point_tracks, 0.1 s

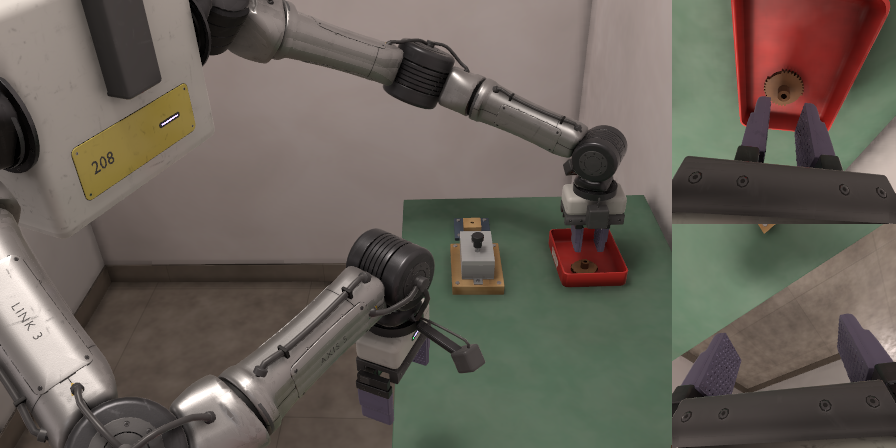R 74 192 851, 9 83 55, -48 52 -70, 94. L 443 29 1220, 9 83 55, 99 -2 -14, 27. Camera 808, -9 -83 -55
0: (391.4, 305.0, 0.785)
1: (414.5, 349.5, 0.891)
2: (375.1, 412.9, 0.811)
10: (595.0, 180.6, 1.154)
11: (600.9, 239.4, 1.217)
12: (573.2, 239.7, 1.223)

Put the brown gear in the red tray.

0: (391.4, 304.8, 0.785)
1: (414.6, 349.3, 0.892)
2: (375.1, 412.6, 0.812)
10: (593.8, 179.2, 1.152)
11: (599.8, 238.1, 1.216)
12: (572.1, 238.4, 1.222)
